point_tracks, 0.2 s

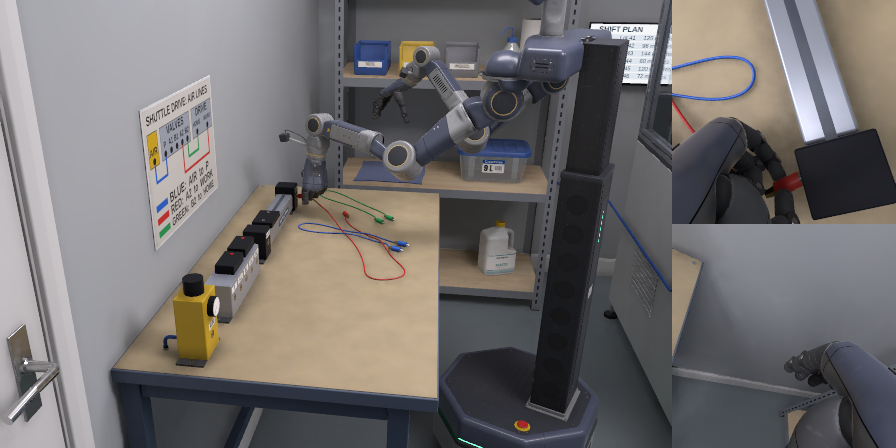R 183 -357 2174, 0 92 38, -84 -20 50, 96, tips 15 -12 123, 21 106 124, 4 106 125, -13 107 122, -28 104 102. L -99 -82 2002, -22 57 79, -7 -82 57, 0, tips 17 -37 105, 18 -59 107, 7 -45 62, -10 -43 55, -22 -42 51. Base. Camera 725, 0 -92 -38
0: (390.8, 80.6, 2.129)
1: (405.1, 118.8, 2.145)
2: (374.5, 114.6, 2.203)
3: (0.015, -0.012, 0.123)
4: (0.021, 0.106, 0.124)
5: (0.004, 0.106, 0.125)
6: (-0.013, 0.107, 0.122)
7: (-0.028, 0.104, 0.102)
10: (310.4, 171.9, 1.907)
11: (302.8, 193.8, 2.007)
12: (303.1, 199.0, 1.996)
13: (0.017, -0.037, 0.105)
14: (0.018, -0.059, 0.107)
15: (0.007, -0.045, 0.062)
16: (-0.010, -0.043, 0.055)
17: (-0.022, -0.042, 0.051)
base: (0.000, 0.000, 0.000)

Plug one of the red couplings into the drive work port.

0: (390.1, 80.8, 2.129)
1: (404.6, 119.0, 2.146)
2: (374.0, 114.8, 2.203)
10: (306.5, 171.6, 1.906)
11: (298.5, 193.7, 2.006)
12: (298.9, 198.8, 1.995)
13: (0.022, -0.062, 0.087)
14: (0.024, -0.036, 0.089)
16: (-0.011, -0.043, 0.056)
